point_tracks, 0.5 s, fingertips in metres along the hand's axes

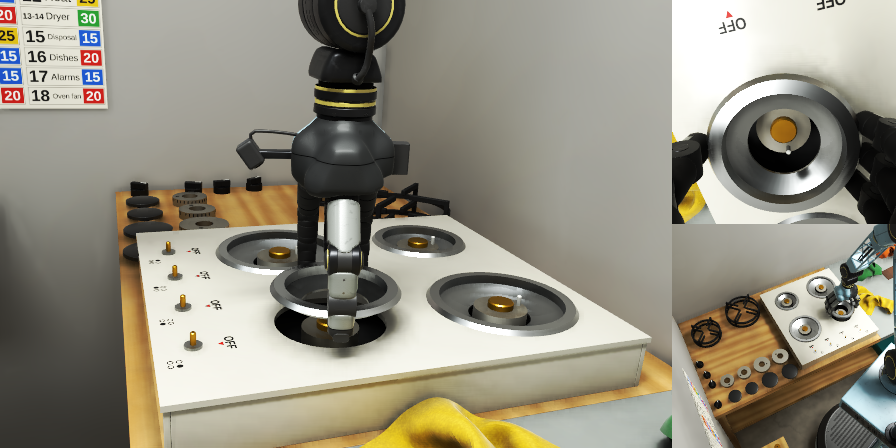R 1 62 681, -4 95 32, -5 -32 95, 130, tips 0 -78 177, 30 70 179, 0 76 178, -30 69 179. Camera 365, 4 -95 -30
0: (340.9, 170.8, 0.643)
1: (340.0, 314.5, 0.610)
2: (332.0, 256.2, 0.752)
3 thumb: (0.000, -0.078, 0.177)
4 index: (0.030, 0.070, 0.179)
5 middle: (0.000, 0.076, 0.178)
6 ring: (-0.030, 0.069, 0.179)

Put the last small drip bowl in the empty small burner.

0: (335.9, 184.7, 0.649)
1: (335.3, 324.2, 0.621)
2: (328.9, 271.0, 0.749)
3 thumb: (0.000, -0.067, 0.178)
4 index: (0.030, 0.066, 0.179)
5 middle: (0.000, 0.064, 0.180)
6 ring: (-0.030, 0.066, 0.179)
